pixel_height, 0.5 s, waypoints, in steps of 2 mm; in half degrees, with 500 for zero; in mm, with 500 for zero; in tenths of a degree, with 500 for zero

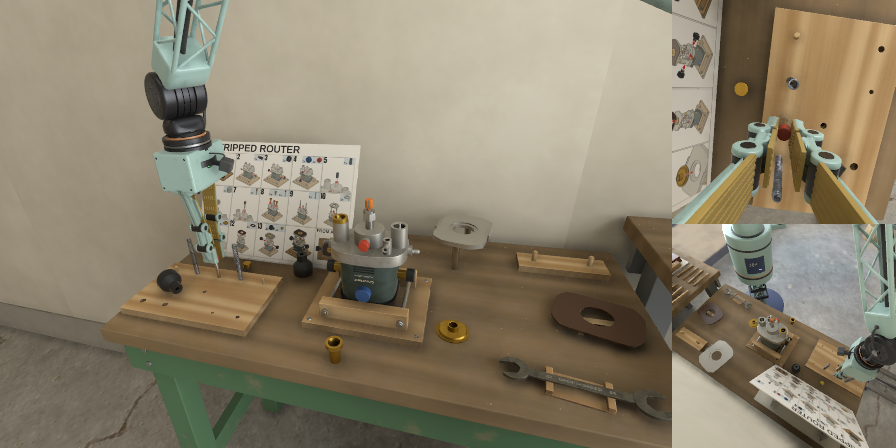R -301 429 746, 0 100 0, -30 0 -96, 14. Base. Camera 1276, -3 45 89, 100 6 0

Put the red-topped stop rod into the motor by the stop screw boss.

R208171517508499507495 B500500500
